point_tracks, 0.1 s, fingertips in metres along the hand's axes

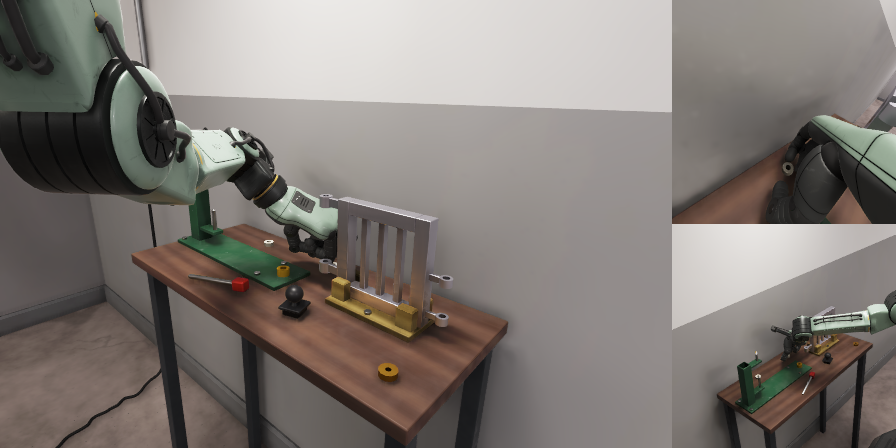R -27 61 786, 8 76 64, 97 8 -21, 20, tips 22 29 129, 23 84 131, 8 52 90, -13 49 80. Camera 1043, 2 -95 -31
0: (314.2, 205.5, 0.710)
1: (311.3, 252.9, 0.791)
2: (330.8, 254.8, 0.782)
3 thumb: (0.022, 0.029, 0.129)
4 index: (0.023, 0.084, 0.131)
5 middle: (0.008, 0.052, 0.090)
6 ring: (-0.013, 0.049, 0.080)

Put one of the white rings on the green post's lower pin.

0: (319.1, 209.6, 0.707)
1: (314.8, 258.2, 0.785)
2: (334.4, 260.2, 0.777)
4 index: (0.023, 0.083, 0.131)
6 ring: (-0.013, 0.049, 0.079)
